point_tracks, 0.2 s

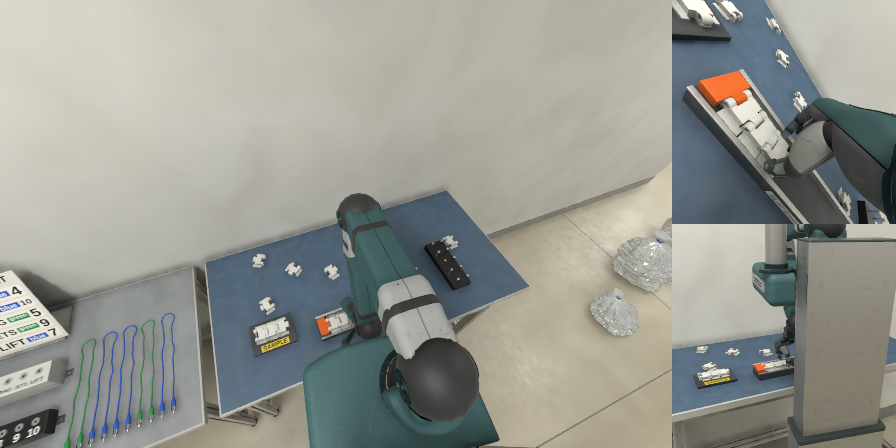R 58 334 1025, 14 54 83, -48 -69 54, 26, tips 15 18 125, 15 73 126, 7 45 63. Base. Camera 1924, 0 -61 -79
0: (347.1, 303.8, 0.926)
1: (353.9, 319.2, 1.013)
2: (347.6, 308.4, 1.038)
3: (0.015, 0.018, 0.125)
4: (0.015, 0.073, 0.126)
5: (0.007, 0.045, 0.063)
base: (0.000, 0.000, 0.000)

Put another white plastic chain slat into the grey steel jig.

0: (347.1, 303.7, 0.926)
1: (354.5, 320.3, 1.011)
2: (346.9, 307.1, 1.041)
3: (0.015, 0.012, 0.125)
4: (0.015, 0.082, 0.126)
5: (0.007, 0.044, 0.068)
